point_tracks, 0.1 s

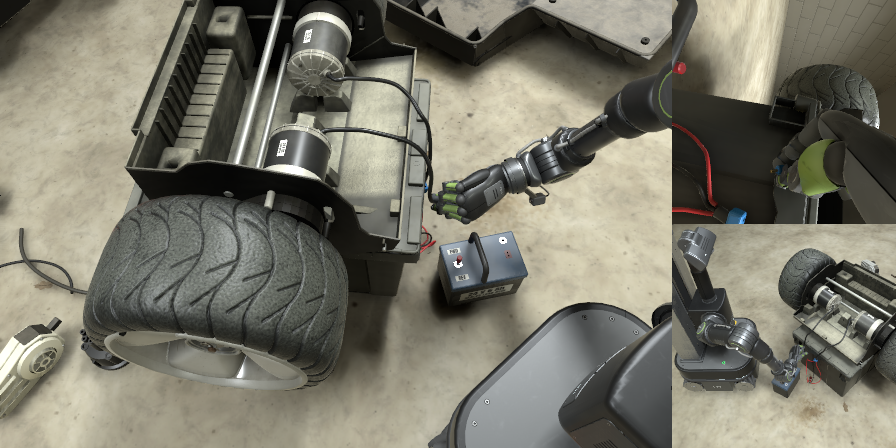R 188 -37 979, -77 -6 64, -51 66 -55, 0, tips 8 44 111, 21 54 110, 6 50 61, -12 48 56, -26 45 51. Camera 1119, -10 -47 -88
0: (498.7, 205.5, 0.902)
1: (438.4, 199.5, 0.984)
2: (434.0, 206.4, 0.973)
3: (0.008, 0.044, 0.111)
4: (0.021, 0.054, 0.110)
5: (0.006, 0.050, 0.061)
6: (-0.012, 0.048, 0.056)
7: (-0.026, 0.045, 0.051)

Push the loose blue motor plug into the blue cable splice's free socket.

0: (497.0, 200.5, 0.907)
1: (438.5, 193.5, 0.992)
2: (433.7, 200.0, 0.981)
3: (0.021, 0.072, 0.098)
4: (0.025, 0.030, 0.096)
5: (0.006, 0.050, 0.062)
6: (-0.013, 0.048, 0.055)
7: (-0.025, 0.046, 0.051)
